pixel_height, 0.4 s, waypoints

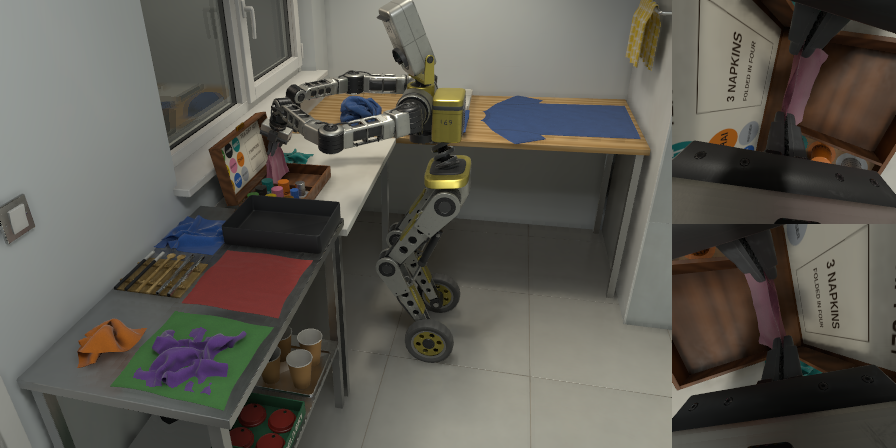R -269 801 2176, -39 92 -6, -90 -37 24, 2. L -292 801 2087, -31 92 24, 90 37 -24, 2. Base. Camera 959, -3 48 88, 100 5 0

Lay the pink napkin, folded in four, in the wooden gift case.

R303165066500500500499 L296174066500500500498 B500500500
